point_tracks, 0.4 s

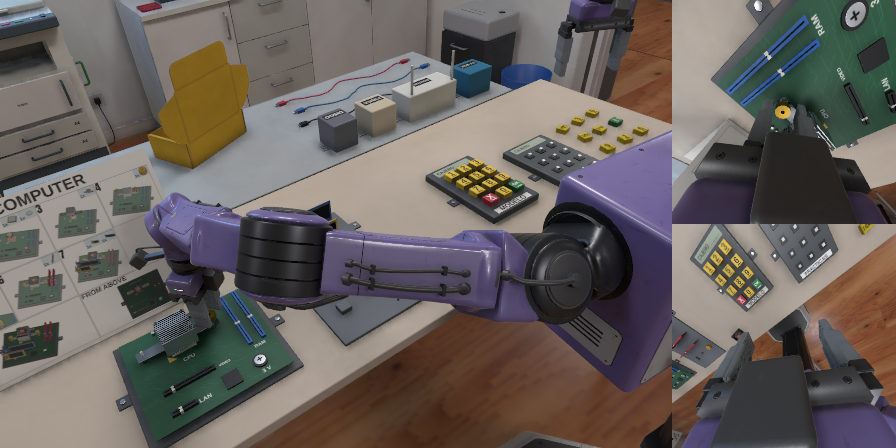R 484 -306 965, 8 78 62, 99 -12 2, 94. L -232 160 908, 8 78 62, -26 62 -74, 32. Base. Camera 718, -8 -78 -62
0: (601.6, -1.6, 0.890)
1: (556.9, 67.5, 0.964)
2: (615.1, 60.9, 0.965)
10: (190.2, 263.0, 0.834)
11: (200.8, 322.1, 0.889)
12: (213.8, 300.6, 0.928)
base: (0.000, 0.000, 0.000)

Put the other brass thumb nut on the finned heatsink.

0: (601.9, -1.7, 0.890)
1: (557.1, 67.4, 0.964)
2: (615.3, 60.9, 0.965)
10: (203.9, 241.2, 0.816)
11: (215.0, 303.0, 0.871)
12: (225.3, 281.6, 0.911)
